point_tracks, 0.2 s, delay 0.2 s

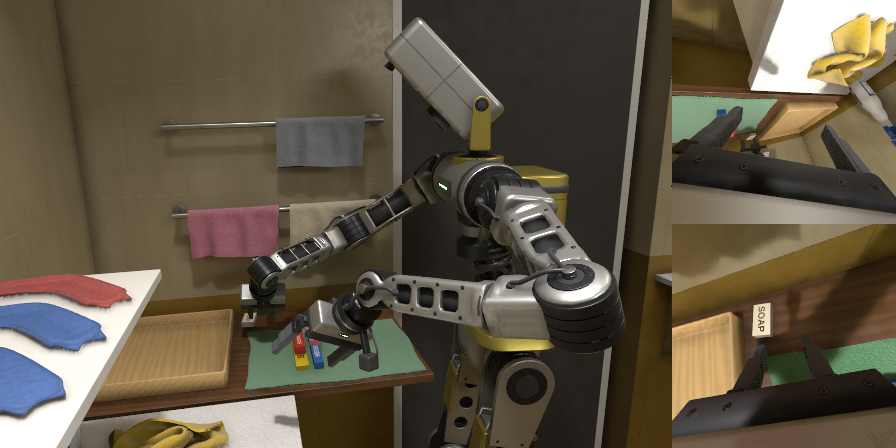R -197 240 1280, -14 61 78, 98 0 17, 48. L -53 231 856, -59 62 52, -80 -33 -51, 110. Base. Camera 571, -3 -97 -23
0: (262.3, 290.1, 1.186)
1: (248.5, 312.8, 1.274)
2: (274.3, 311.9, 1.285)
10: (345.7, 317.6, 0.793)
11: (274.3, 344.6, 0.823)
12: (334.3, 358.9, 0.888)
base: (0.000, 0.000, 0.000)

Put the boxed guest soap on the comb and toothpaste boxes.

0: (261.9, 290.4, 1.186)
1: (248.2, 313.1, 1.274)
2: (274.0, 312.2, 1.286)
10: (345.0, 317.9, 0.793)
11: (273.7, 345.0, 0.823)
12: (333.8, 359.2, 0.889)
base: (0.019, 0.000, 0.001)
